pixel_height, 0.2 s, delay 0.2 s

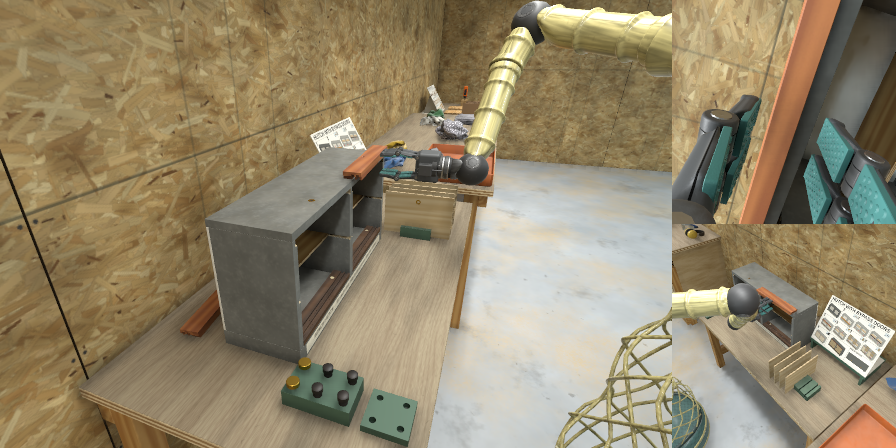R 145 299 1069, -95 0 32, 0 100 0, 46. Base. Camera 632, -1 42 91, 100 1 0

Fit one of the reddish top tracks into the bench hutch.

R376161334501500500500 B500500500
